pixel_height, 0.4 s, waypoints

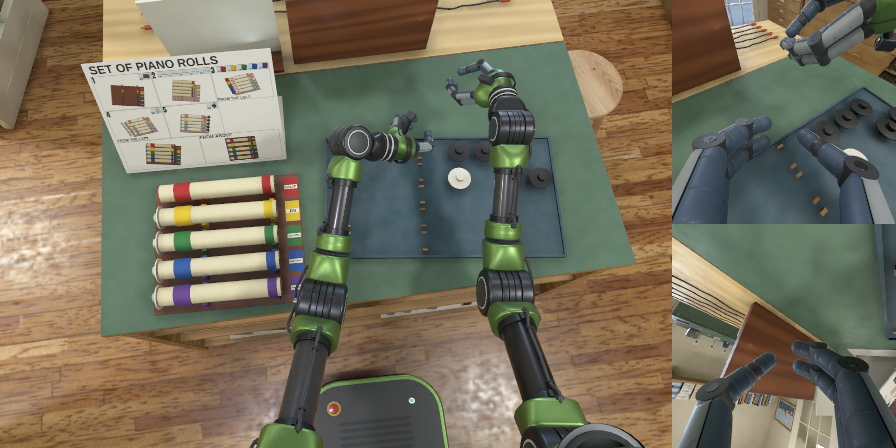R 289 1023 684, -49 60 63, -57 33 -75, 17, tips 0 -18 145, 12 17 147, -12 17 146. L 194 1059 568, 50 58 64, 79 -1 -61, 28, tips 0 23 145, 12 -22 146, -12 -22 147. Base. Camera 1194, 0 95 30, 100 0 0

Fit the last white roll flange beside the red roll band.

R456078177501500500500t500500501i500500500m500500500 L416129140500500500499t500500500i500500500m500500500 B467581412
